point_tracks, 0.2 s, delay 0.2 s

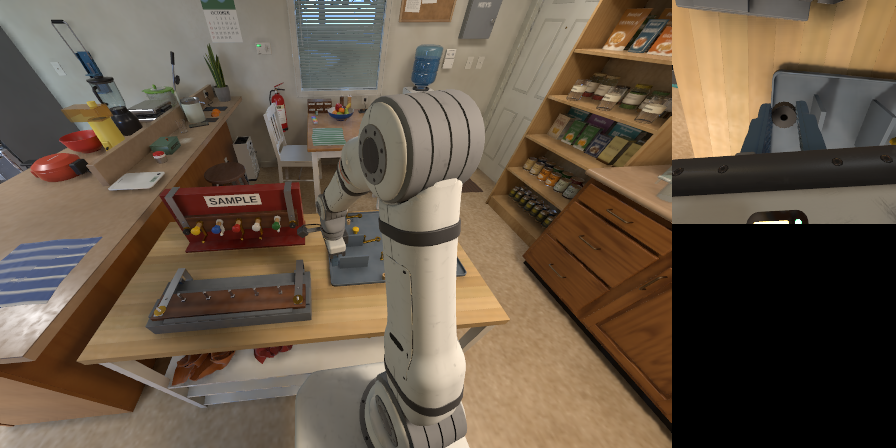R -9 115 740, 1 73 68, -27 -66 71, 24. Base. Camera 731, 0 -73 -68
0: (331.7, 232.3, 0.658)
1: (334.1, 263.0, 0.724)
2: (330.7, 252.9, 0.755)
base: (0.000, 0.000, 0.000)

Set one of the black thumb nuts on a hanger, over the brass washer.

0: (286.4, 241.1, 0.633)
1: (295.7, 270.0, 0.706)
2: (288.1, 263.3, 0.725)
